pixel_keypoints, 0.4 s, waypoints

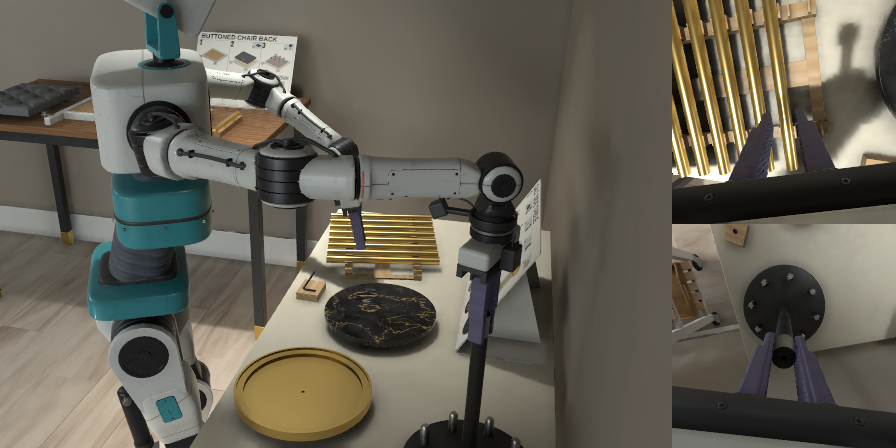R 229 167 1156, -1 91 42, 55 -35 76, 24. L 65 44 1918, 18 84 50, -4 52 -85, 29. Base. Camera 930, 0 -91 -42

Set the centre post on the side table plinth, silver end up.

R649556500636657514648656487 L516465500 B500500500
